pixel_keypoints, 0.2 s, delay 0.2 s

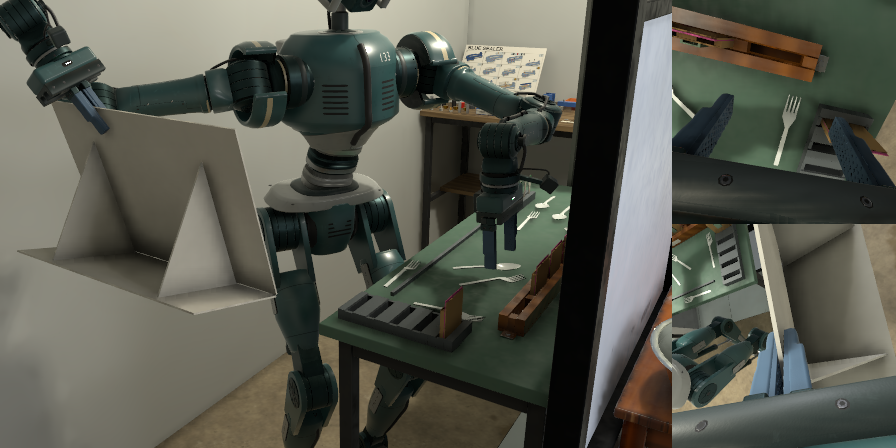R -383 -165 1129, 58 80 16, -53 53 -66, 3. L 302 53 1252, 8 95 31, -55 30 -78, 89. Base. Camera 623, -1 -94 -34

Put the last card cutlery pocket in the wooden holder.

R222260500273346498265353501 L625471461613586458639552464 B500500500
